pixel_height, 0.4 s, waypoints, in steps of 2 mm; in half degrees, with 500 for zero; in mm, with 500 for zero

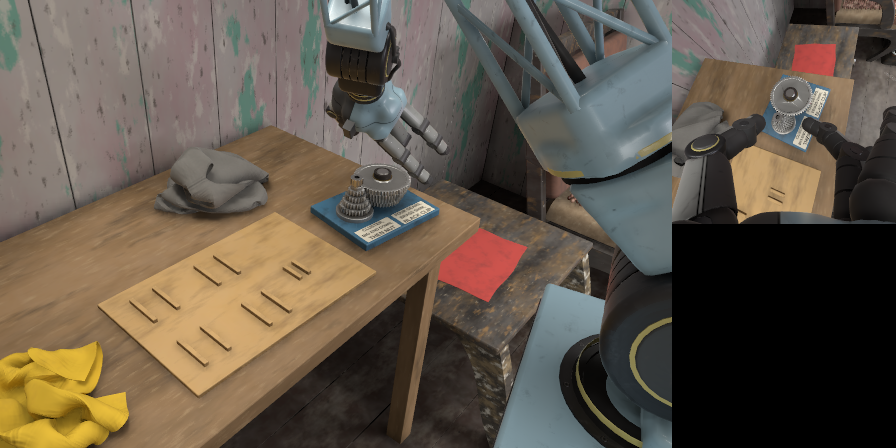R 86 503 1006, 14 77 62, 87 20 -44, 50, tips 0 -38 176, 30 124 157, 0 35 178, -30 123 159. Camera 1483, 3 57 82, 100 -5 0

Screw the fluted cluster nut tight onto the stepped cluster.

done
